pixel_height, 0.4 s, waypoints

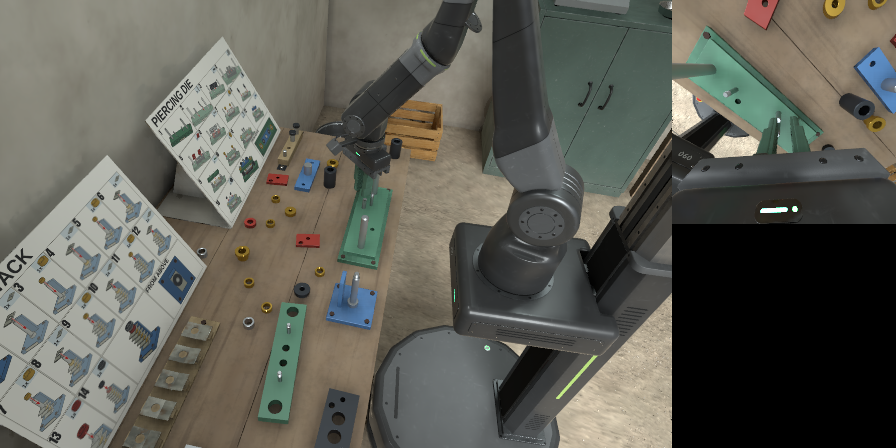R 104 696 832, 0 100 0, -59 0 81, 17. Base. Camera 775, 4 70 71, 100 -6 0

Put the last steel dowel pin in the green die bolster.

R315152094500500500503 B500500500
